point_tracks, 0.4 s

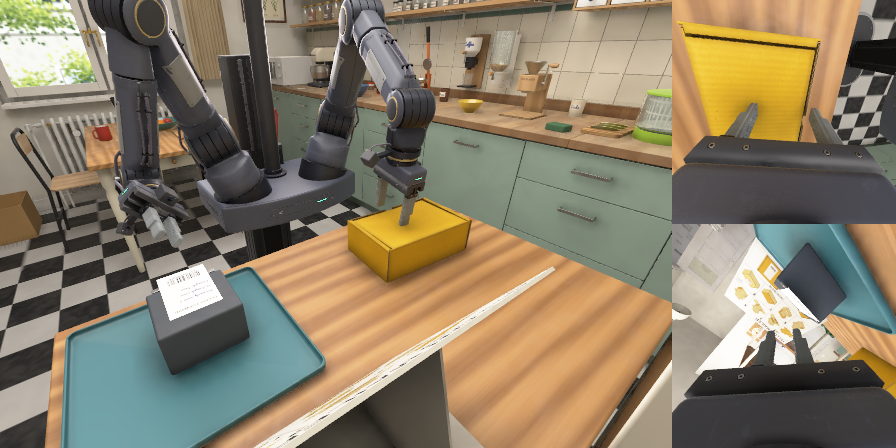R -293 21 559, 58 53 -62, 46 41 78, 24. L 125 -31 718, -5 81 59, -50 -53 68, 75. Base. Camera 419, -2 -87 -49
0: (151.2, 201.0, 0.633)
1: (155.0, 229.8, 0.541)
2: (177.3, 239.5, 0.576)
10: (400.0, 159.6, 0.647)
11: (378.4, 199.0, 0.750)
12: (404.7, 220.3, 0.686)
base: (0.000, 0.000, 0.000)

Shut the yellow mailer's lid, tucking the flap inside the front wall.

0: (152.7, 204.5, 0.635)
1: (156.4, 232.5, 0.542)
2: (177.5, 243.5, 0.576)
10: (401.0, 155.5, 0.643)
11: (379.2, 195.9, 0.745)
12: (406.1, 216.9, 0.680)
